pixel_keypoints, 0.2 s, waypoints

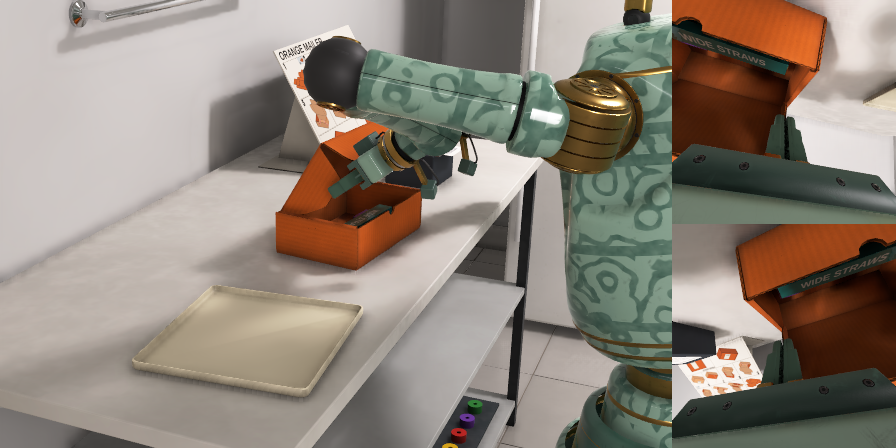R 114 -119 1796, -67 41 62, -58 22 -78, 2. L 4 -59 1622, -69 44 57, -46 34 -82, 3. Base. Camera 632, 1 -94 -34

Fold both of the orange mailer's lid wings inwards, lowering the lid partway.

R613379503565415502560417504 L559423501502465503506460501 B500500500
